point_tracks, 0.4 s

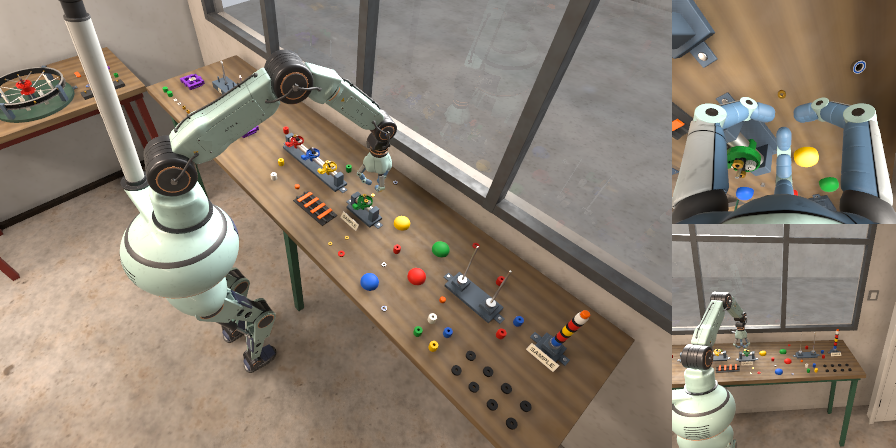R 138 -137 1379, 0 64 77, 96 21 -17, 24, tips 0 -20 133, 17 10 132, -17 10 133. Base. Camera 1021, 0 -64 -76
0: (377.0, 158.1, 1.286)
1: (368.1, 183.0, 1.382)
2: (380.3, 185.4, 1.375)
3: (0.000, -0.020, 0.133)
4: (0.017, 0.010, 0.132)
5: (-0.017, 0.010, 0.133)
base: (0.000, 0.000, 0.000)

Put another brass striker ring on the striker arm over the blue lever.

0: (376.9, 158.8, 1.289)
1: (368.1, 183.7, 1.385)
2: (380.2, 186.0, 1.377)
4: (0.018, 0.010, 0.132)
